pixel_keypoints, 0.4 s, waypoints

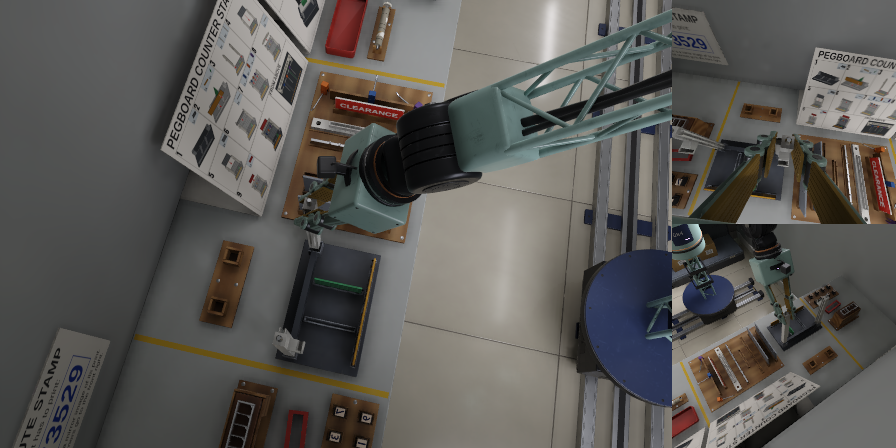R -42 -23 879, -47 18 87, 22 -93 31, 28. Camera 1096, 0 -32 -95

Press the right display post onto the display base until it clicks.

R508456508473488512475472502
